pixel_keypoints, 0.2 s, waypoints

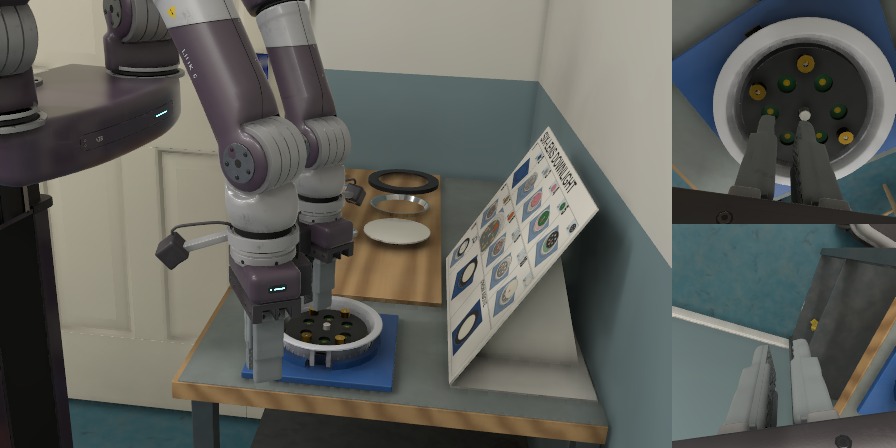R -75 144 776, -3 93 36, -36 -35 87, 17. L -29 103 1055, -4 93 36, 68 28 -68, 17. Base. Camera 553, 4 -93 -36

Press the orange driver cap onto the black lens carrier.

R427547500 L487468549492588549475576547 B500500500
